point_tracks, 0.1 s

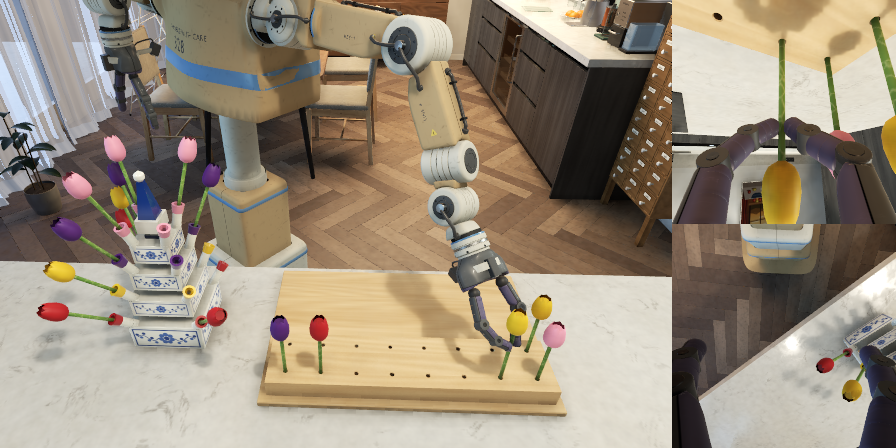R -439 -244 1004, 0 82 58, 73 39 -56, 126, tips 0 -74 146, 0 74 147. L 280 186 730, 35 92 -16, 88 -27 38, 1, tips 0 7 146, 0 -10 147. Base. Camera 714, 0 -82 -57
0: (121.5, 57.0, 0.935)
1: (121.2, 104.7, 1.045)
2: (152.9, 121.6, 0.963)
3: (0.000, -0.074, 0.146)
4: (0.000, 0.074, 0.147)
10: (479.5, 268.3, 0.749)
11: (514.1, 336.0, 0.734)
12: (504.4, 340.8, 0.726)
13: (0.000, 0.007, 0.146)
14: (0.000, -0.010, 0.147)
base: (0.000, 0.000, 0.000)

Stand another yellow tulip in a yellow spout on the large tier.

0: (121.6, 57.0, 0.935)
1: (121.2, 104.7, 1.045)
2: (153.0, 121.6, 0.963)
10: (474.7, 255.2, 0.738)
11: (507.9, 324.6, 0.723)
12: (498.2, 328.8, 0.716)
13: (0.000, 0.002, 0.143)
14: (0.000, -0.001, 0.143)
